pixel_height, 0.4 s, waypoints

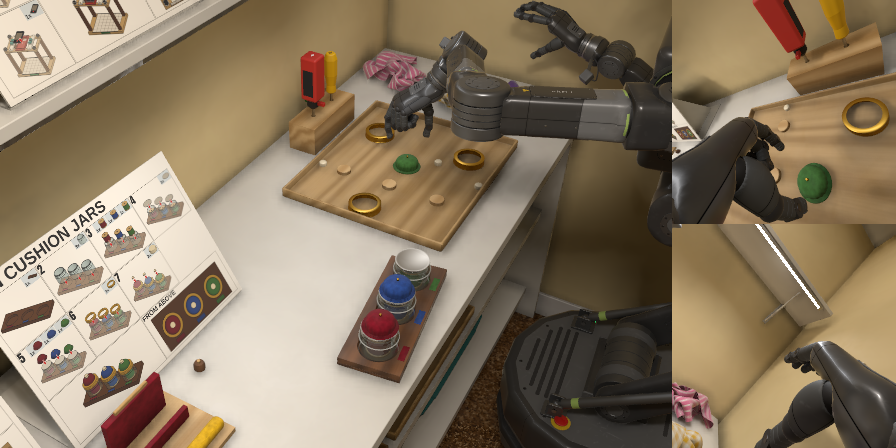R 466 844 1791, -70 41 59, -43 -90 11, 96, tips 15 -12 123, 21 106 124, 4 106 125, -13 107 122, -28 104 102. L 156 929 1479, 0 100 0, 100 0 6, 44, tips 15 -6 125, 15 -87 125, 6 -43 74, -9 -40 66, -21 -39 60. Base. Camera 1025, 0 63 78, 100 0 0

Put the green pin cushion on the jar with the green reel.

R526033182500500500500t500500500i500500500r500500500 L406159024501500500501t500500500i500500500m500500500r500500500l501500499 B500500500
